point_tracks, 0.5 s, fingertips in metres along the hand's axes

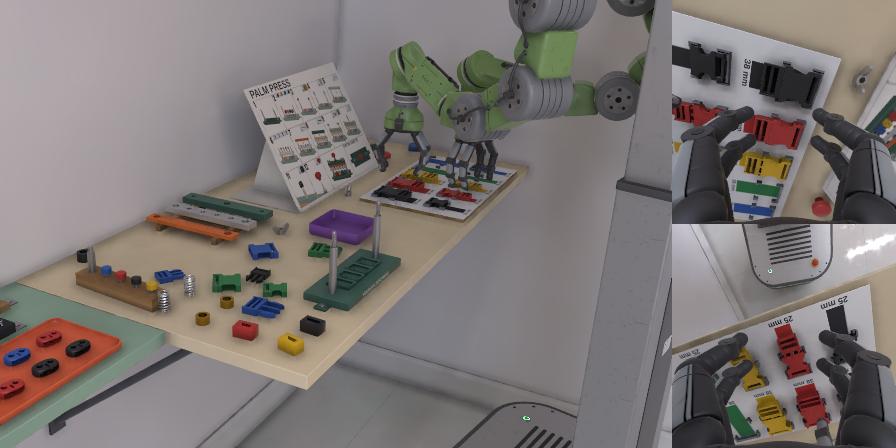R 321 -110 1914, -1 94 34, -72 23 -65, 79, tips 18 -48 147, 18 47 147, -18 47 147, -18 -47 147. L 156 -139 1946, -4 93 36, -96 -14 23, 65, tips 18 39 147, 18 -42 147, -18 -42 147, -18 41 147. Base. Camera 657, 4 -93 -37
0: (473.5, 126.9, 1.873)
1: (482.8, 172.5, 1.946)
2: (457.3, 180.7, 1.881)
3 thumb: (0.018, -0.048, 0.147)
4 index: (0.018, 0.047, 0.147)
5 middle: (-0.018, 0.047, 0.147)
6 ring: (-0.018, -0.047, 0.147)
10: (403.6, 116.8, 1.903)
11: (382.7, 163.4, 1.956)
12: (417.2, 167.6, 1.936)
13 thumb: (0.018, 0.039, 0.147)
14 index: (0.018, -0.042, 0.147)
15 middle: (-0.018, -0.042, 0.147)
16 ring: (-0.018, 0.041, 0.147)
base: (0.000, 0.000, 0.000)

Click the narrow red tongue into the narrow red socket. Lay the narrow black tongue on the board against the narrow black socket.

0: (468.0, 124.6, 1.882)
1: (485.2, 173.5, 1.933)
2: (441.0, 173.3, 1.923)
3 thumb: (0.018, -0.052, 0.146)
4 index: (0.018, 0.052, 0.146)
5 middle: (-0.018, 0.052, 0.146)
6 ring: (-0.018, -0.052, 0.147)
10: (371.6, 118.5, 1.780)
11: (360.7, 172.3, 1.809)
12: (379.5, 169.4, 1.833)
13 thumb: (0.018, 0.025, 0.145)
14 index: (0.018, -0.015, 0.143)
15 middle: (-0.018, -0.015, 0.143)
16 ring: (-0.018, 0.015, 0.143)
